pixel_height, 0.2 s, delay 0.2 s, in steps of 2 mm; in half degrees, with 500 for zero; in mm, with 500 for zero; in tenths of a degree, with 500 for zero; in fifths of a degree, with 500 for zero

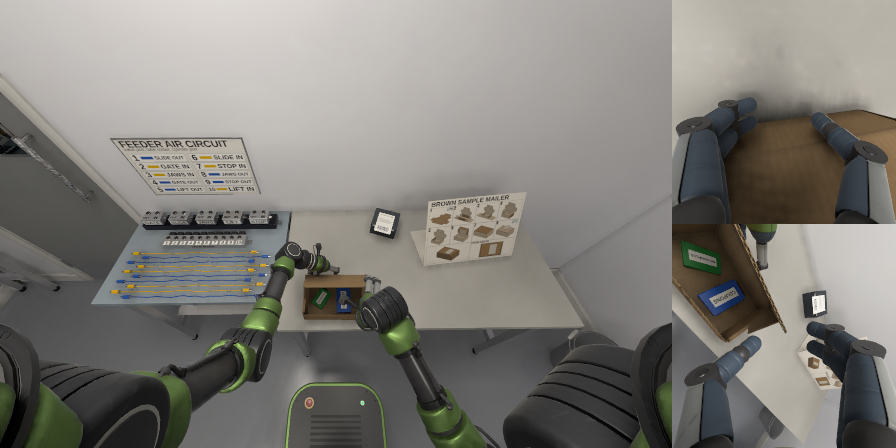R 92 716 295, 5 67 74, 29 -72 63, 50, tips 0 -34 145, 12 33 147, -12 33 147. L -41 924 463, 24 95 21, 97 -21 -15, 60, tips 0 39 145, 12 -38 146, -12 -38 147. Base. Head 0 52. Camera 1782, 0 79 61, 100 0 0

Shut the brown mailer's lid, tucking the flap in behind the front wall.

R335291534528463477501t500500500i500500500m500500500 L325272429500500500501t500500500i500500500m500500500 B500500500 E500500
